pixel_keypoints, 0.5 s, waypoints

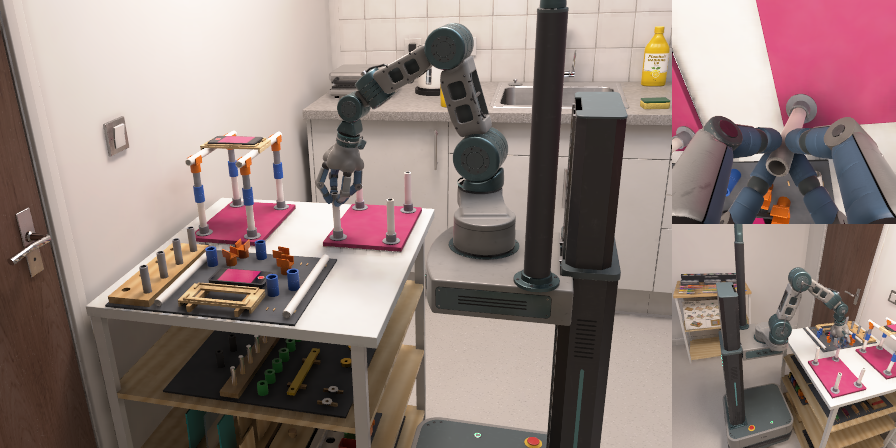R 1 -69 1873, -17 88 45, 28 48 -83, 13, tips 0 -16 155, 15 0 155, 0 16 156, -17 0 156. Base. Camera 1578, -6 -92 -38

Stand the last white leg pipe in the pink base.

R508406503499464500501469505t500499500i501500500m500501500r499500500 B500500500
